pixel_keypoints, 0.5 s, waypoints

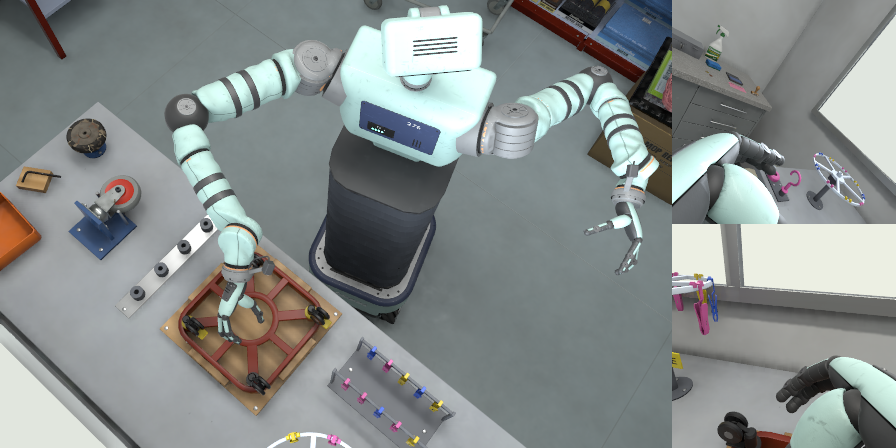R -186 223 1275, 42 76 50, -74 61 -30, 50, tips 13 8 104, 18 71 105, 3 71 105. L 552 55 1232, -80 60 -9, -60 -78 17, 81, tips 13 10 103, 18 -89 104, 3 -89 105. Base. Camera 2313, 4 -40 -92

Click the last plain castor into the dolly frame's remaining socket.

done
